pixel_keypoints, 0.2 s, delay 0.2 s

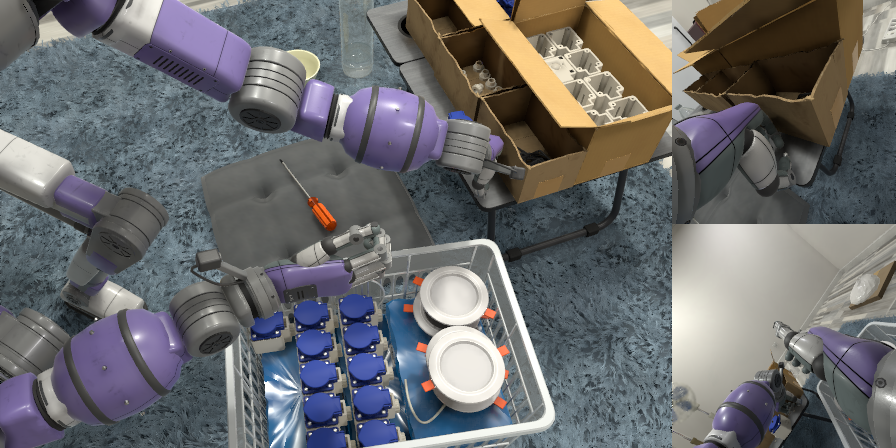R 18 -10 812, 41 -76 51, 91 31 -27, 0, tips 65 96 79, 23 80 105, 5 84 111, -13 78 106. L 264 -70 1116, 14 60 78, -37 77 -52, 7, tips 18 -31 107, 18 -63 107, 6 -43 75, -10 -40 66. Camera 1166, -4 -58 -82

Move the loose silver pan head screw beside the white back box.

R473600500t499500500i500500500m500500500r500501500 L650369502645448503648434501t500495500i501505501m500500500r500500500
